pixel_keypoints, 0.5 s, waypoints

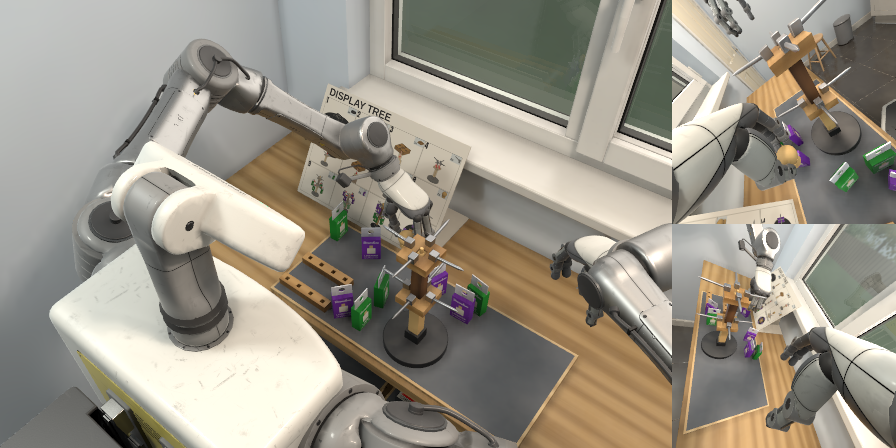R 383 113 1033, 4 69 72, -18 -70 69, 82, tips 11 2 134, 26 99 135, 7 100 135, -11 43 71. L 146 25 1347, 5 68 73, -80 -41 44, 24, tips 15 -31 134, 27 -71 135, 8 -71 135, -11 -45 61. Base. Camera 1192, -5 -69 -72

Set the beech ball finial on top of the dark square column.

R754528500t500499500i500500500m500500500r500500500 L577408407569473412579485413t503466486i497517494m499517492r500499499 B500500500
